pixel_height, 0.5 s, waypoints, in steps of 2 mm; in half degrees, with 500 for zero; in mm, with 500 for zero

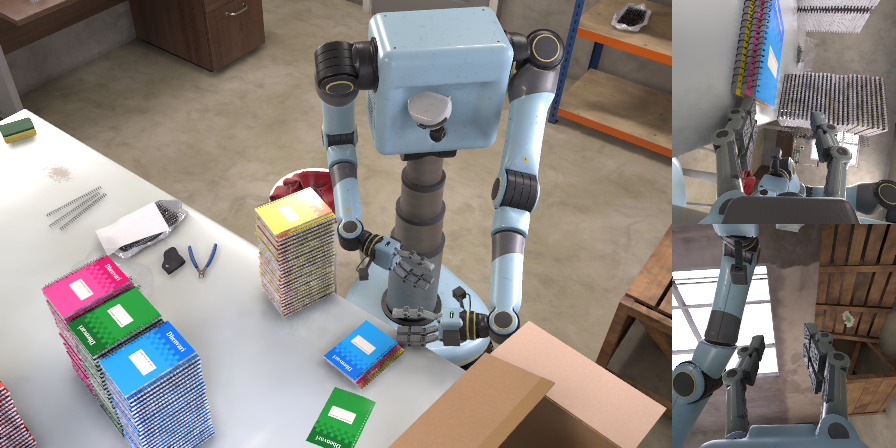R 216 1276 1191, 82 5 -57, -4 100 4, 44. L 128 1240 1008, -97 18 17, -17 -98 4, 60. Camera 2036, -1 68 73, 100 1 0

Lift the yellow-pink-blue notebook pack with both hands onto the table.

R427274380500500500520 L403321399500500500501
